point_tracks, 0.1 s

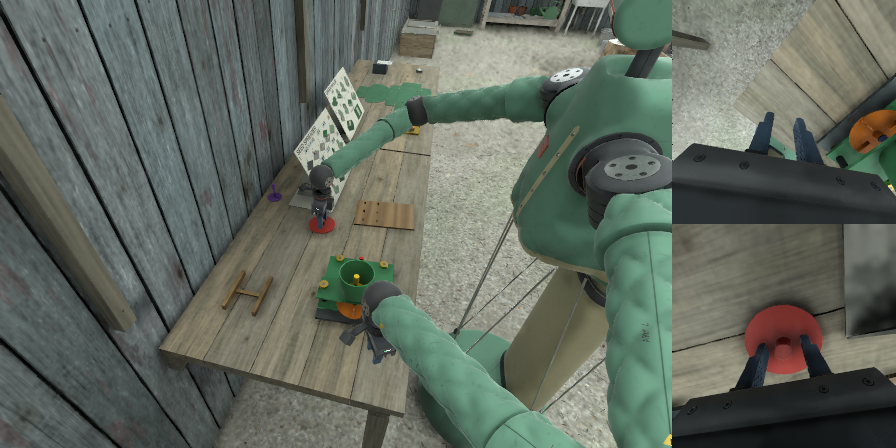R -55 -10 1410, -1 75 66, 28 -63 73, 45. L 95 319 888, -2 75 66, -27 -64 72, 28. Base. Camera 944, 2 -75 -66
0: (320.8, 196.0, 1.331)
1: (318.6, 225.7, 1.386)
2: (323.6, 215.5, 1.433)
10: (377.9, 324.2, 0.808)
11: (370.0, 342.8, 0.905)
12: (376.7, 360.4, 0.870)
base: (0.000, 0.000, 0.000)

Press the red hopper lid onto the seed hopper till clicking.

0: (320.7, 196.1, 1.331)
1: (319.9, 223.0, 1.399)
2: (322.3, 218.2, 1.421)
10: (377.8, 324.1, 0.808)
11: (369.9, 342.8, 0.905)
12: (376.7, 360.3, 0.870)
